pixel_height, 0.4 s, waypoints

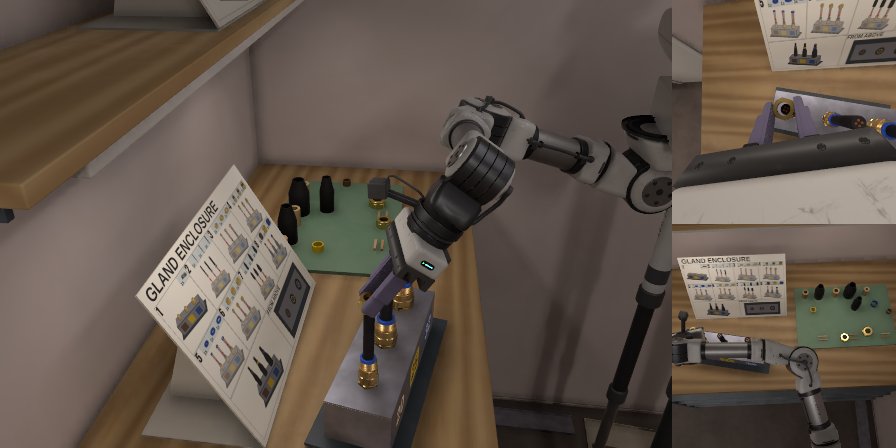R 41 473 633, -57 82 -3, -4 1 100, 27. Base. Camera 708, -1 49 87, 100 1 0

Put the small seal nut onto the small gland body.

R369324191500500500473 B500500500
